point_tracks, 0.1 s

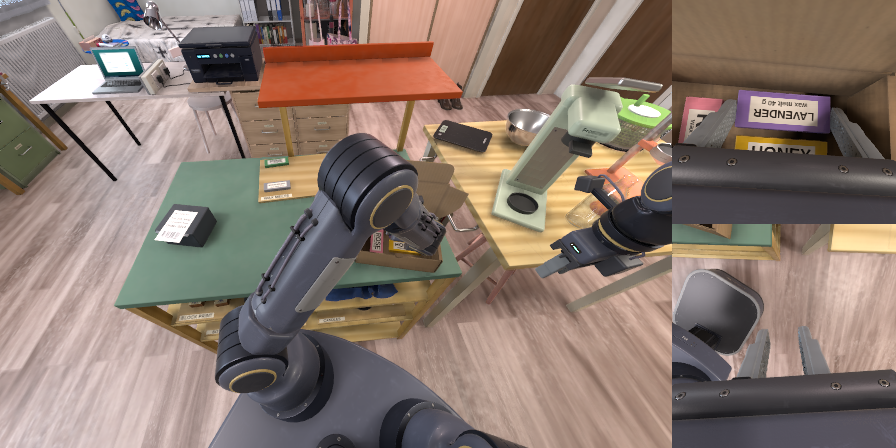R 415 85 461, -1 55 84, 98 -17 13, 30. L 220 29 762, 9 1 100, 99 11 -9, 97. Base. Camera 649, 0 -62 -79
0: (614.2, 236.0, 0.361)
1: (541.3, 270.3, 0.458)
2: (563.8, 265.2, 0.464)
10: (413.8, 233.6, 0.642)
11: (423.8, 234.4, 0.757)
12: (386.0, 230.1, 0.767)
base: (0.000, 0.000, 0.000)

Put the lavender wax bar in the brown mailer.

0: (613.8, 235.8, 0.361)
1: (541.1, 270.2, 0.458)
2: (563.6, 265.1, 0.464)
10: (413.1, 235.2, 0.648)
11: (425.2, 236.1, 0.762)
12: (383.7, 231.2, 0.773)
